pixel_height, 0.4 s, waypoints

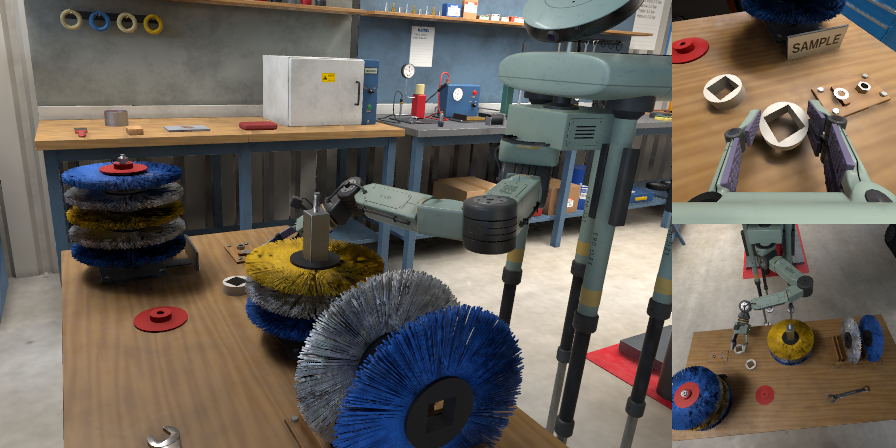R -137 459 1163, -80 60 -7, -9 0 100, 58. Base. Camera 502, 1 31 95, 100 -4 0

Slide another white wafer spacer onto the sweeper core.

R279208181500509500491
